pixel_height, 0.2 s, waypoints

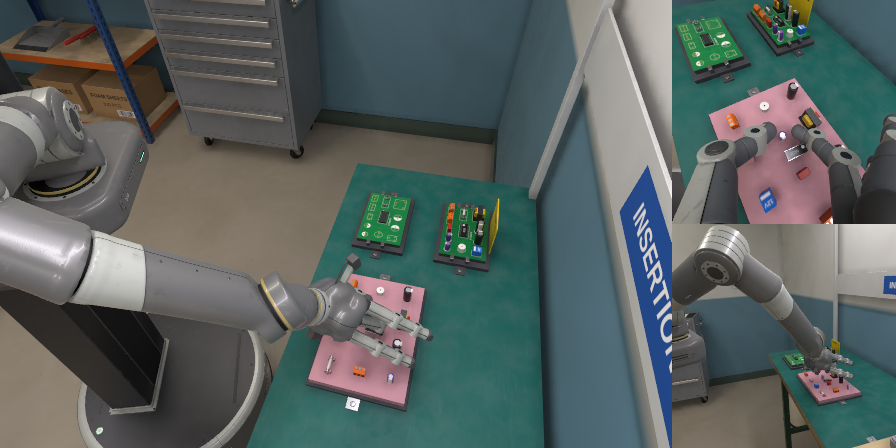R 40 744 474, 56 71 44, 66 -6 -75, 19, tips 0 -22 176, 30 125 157, 0 20 178, -30 125 157. Camera 811, -3 73 69, 100 4 0

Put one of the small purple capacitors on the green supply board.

R371310050500500500501t500500500i500500500m500500500r500500500
